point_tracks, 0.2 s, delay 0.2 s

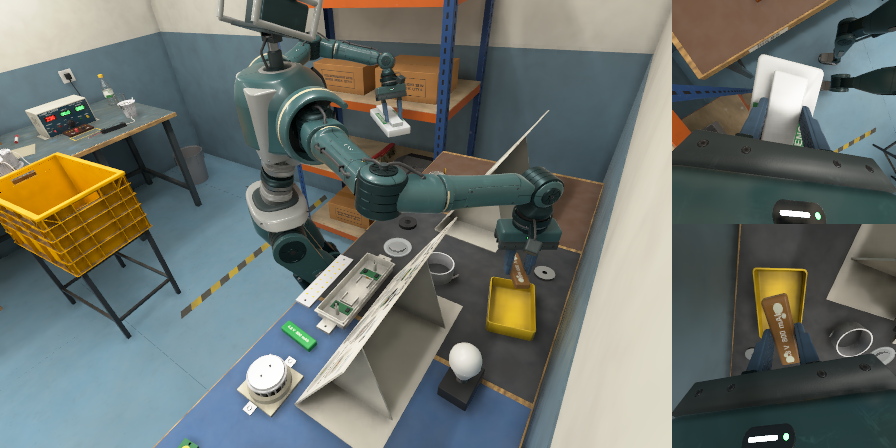R 397 96 811, 10 79 61, -99 1 15, 29. L 226 -415 1452, 17 94 29, -97 21 -10, 43. Base. Camera 754, -10 -79 -61
0: (528.2, 223.8, 0.738)
1: (528.3, 267.0, 0.807)
2: (504.4, 266.7, 0.814)
10: (388.8, 84.9, 1.417)
11: (384.9, 118.5, 1.448)
12: (400.4, 115.7, 1.455)
base: (0.000, 0.000, 0.000)

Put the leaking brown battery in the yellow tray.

0: (523.7, 238.7, 0.763)
1: (517.5, 279.2, 0.835)
2: (508.1, 279.1, 0.838)
10: (388.7, 84.8, 1.416)
11: (386.0, 118.2, 1.449)
12: (399.1, 115.8, 1.454)
